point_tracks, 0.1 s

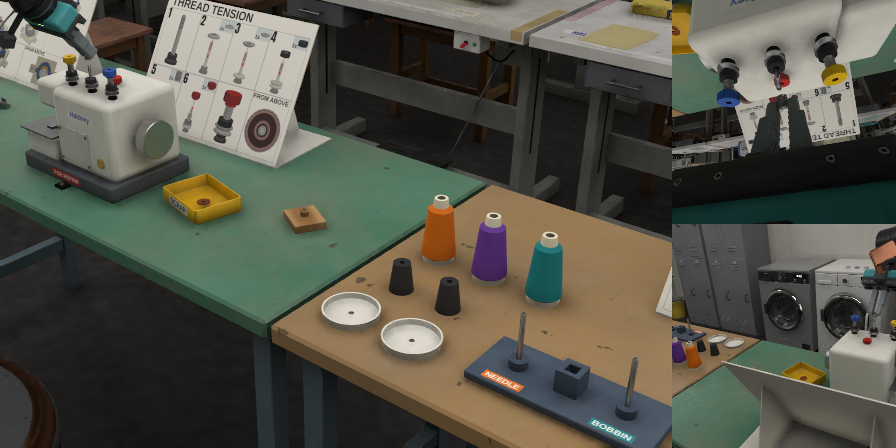R -462 -323 1754, 41 45 80, -77 -30 56, 11. Camera 819, 0 -88 -47
0: (42.8, 8.1, 1.659)
1: (90.4, 50.4, 1.746)
2: (80.1, 47.1, 1.763)

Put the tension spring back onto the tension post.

0: (43.5, 9.8, 1.660)
1: (89.3, 51.4, 1.750)
2: (82.6, 49.2, 1.761)
